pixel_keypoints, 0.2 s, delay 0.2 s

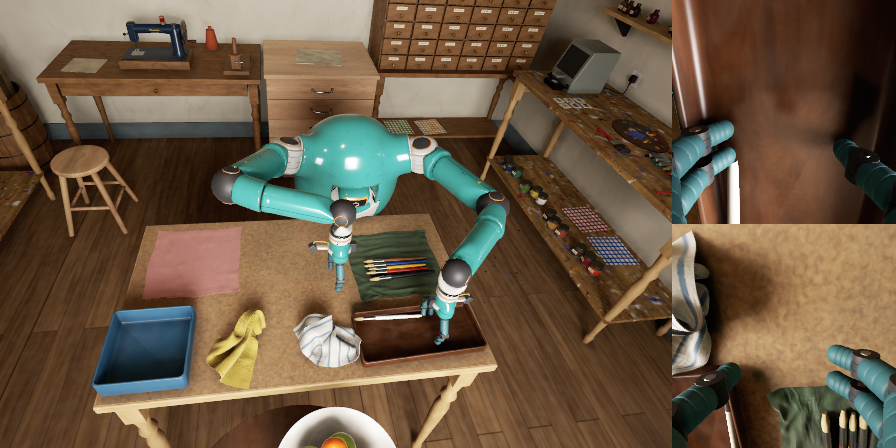R 2 151 1150, -6 76 64, -13 -65 75, 68, tips 0 -43 145, 12 42 147, -12 42 147. L 278 292 1139, -9 73 68, 14 68 -72, 78, tips 0 48 145, 12 -47 147, -12 -47 147. Base. Camera 1000, 7 -72 -69

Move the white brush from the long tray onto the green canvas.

R502531500502595497498558503t500500500i500500500m500500500 L603611497598672491589634491t500500500i500500500m500499500 B500500500
